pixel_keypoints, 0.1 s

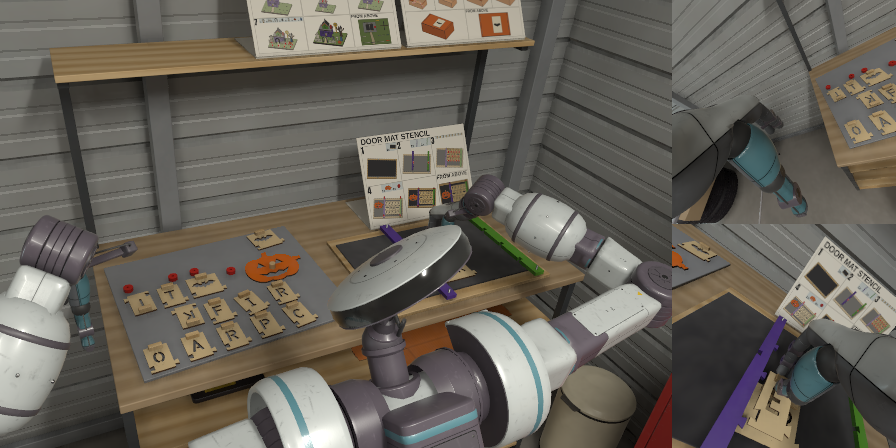R 301 60 1695, -5 85 53, -43 -50 76, 6, tips 21 45 153, 29 72 154, 6 72 154. L -470 169 1041, -6 85 52, 65 43 -62, 119, tips 21 14 152, 30 -130 154, 6 -130 154. Base. Camera 1021, 6 -85 -53

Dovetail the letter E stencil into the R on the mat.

R625473511620528513616523509t503524491i500487495m501492496 L225559500252672500223610500 B500500500
